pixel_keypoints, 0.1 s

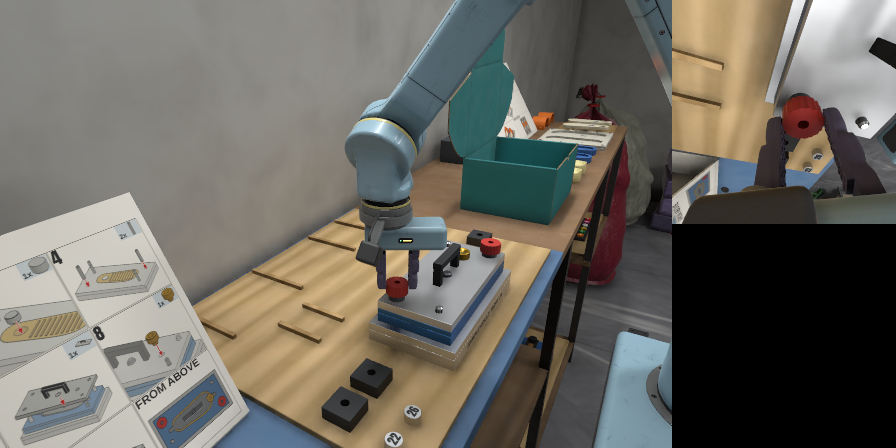R 70 77 632, 5 92 39, 99 -1 -10, 30. Camera 432, -5 -91 -40

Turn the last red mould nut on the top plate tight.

R549456511536569524563580496
